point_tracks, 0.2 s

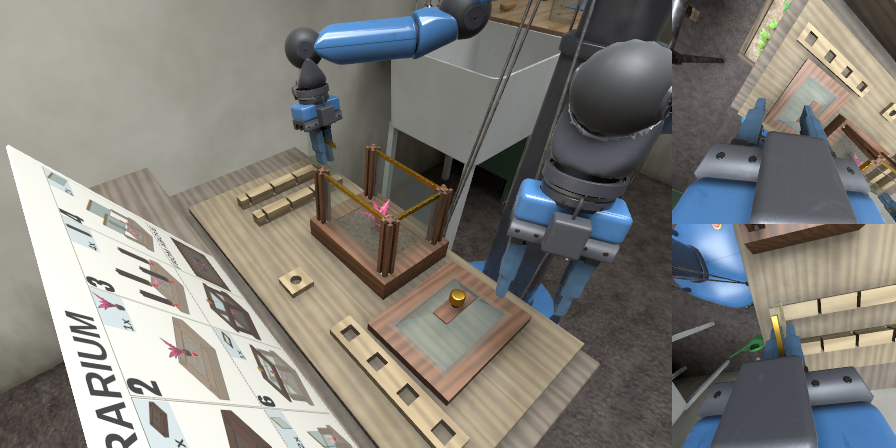R -25 -150 850, 16 85 50, -79 42 -46, 9. L 224 77 436, -7 85 52, -90 -28 33, 51. Base. Camera 540, -2 -75 -67
0: (313.4, 101.1, 0.791)
1: (328.9, 153.4, 0.857)
2: (318.6, 157.7, 0.844)
10: (572.7, 197.5, 0.373)
11: (498.8, 280.1, 0.448)
12: (565.6, 301.1, 0.424)
base: (0.000, 0.000, 0.000)

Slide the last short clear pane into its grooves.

0: (312.9, 92.5, 0.778)
1: (327.0, 146.9, 0.843)
2: (319.7, 149.9, 0.834)
10: (572.8, 197.2, 0.373)
11: (498.9, 279.9, 0.448)
12: (565.7, 300.9, 0.424)
